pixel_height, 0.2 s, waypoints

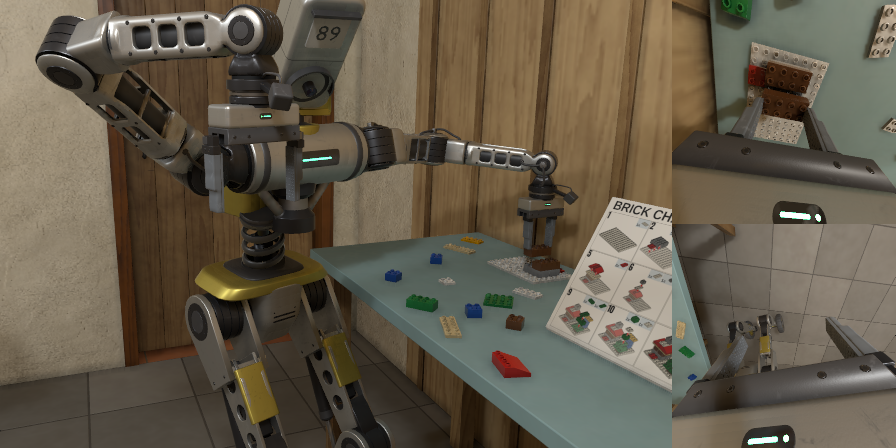R -103 153 803, 0 100 0, -74 0 -67, 110. L 528 412 1552, 0 100 0, -92 0 -39, 57. Base. Camera 497, 0 23 97, 100 -1 0

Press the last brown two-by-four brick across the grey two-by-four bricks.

R256196344 L538246075500500500490 B500500500
